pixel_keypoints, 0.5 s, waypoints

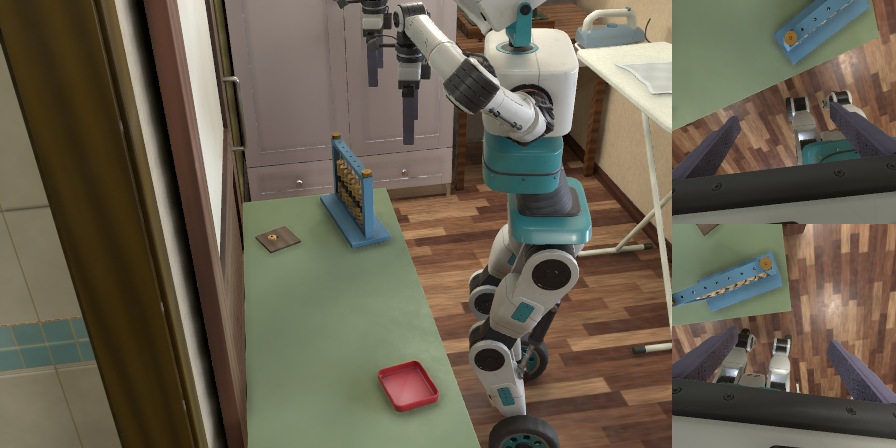R 108 -409 1996, 5 85 53, 16 -53 83, 128. L 176 -229 1740, 5 85 53, 15 -53 83, 128. Base. Camera 1081, -5 -85 -53

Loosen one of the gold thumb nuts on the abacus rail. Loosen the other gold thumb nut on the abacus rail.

R538208500 L573281500 B582500507
